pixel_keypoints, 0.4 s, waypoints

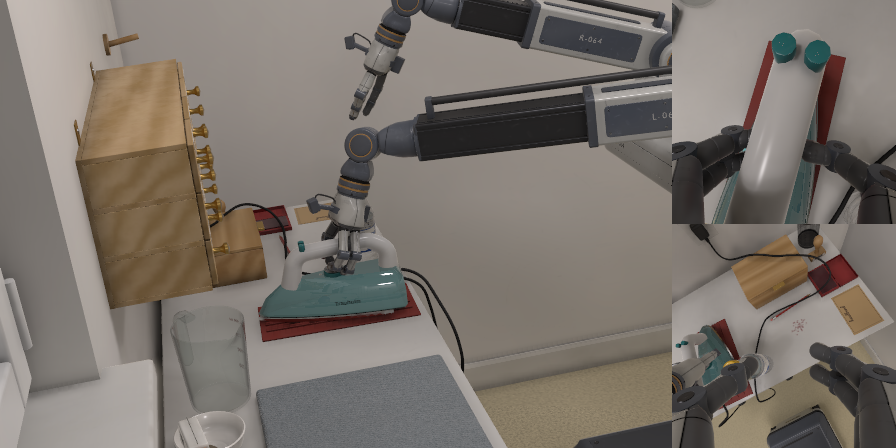R 47 -235 1924, -37 85 38, 26 -29 92, 49, tips 0 -34 145, 12 33 146, -12 33 146. L -7 86 1778, -24 95 19, -34 -27 90, 27, tips 0 22 128, 12 -18 128, -12 -27 131. Camera 867, -11 -91 -39

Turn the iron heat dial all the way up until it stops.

R544248500518332498526323501t500499500i500501500m500500500 L513479494494561497495571505t500495498i500500500m500512496
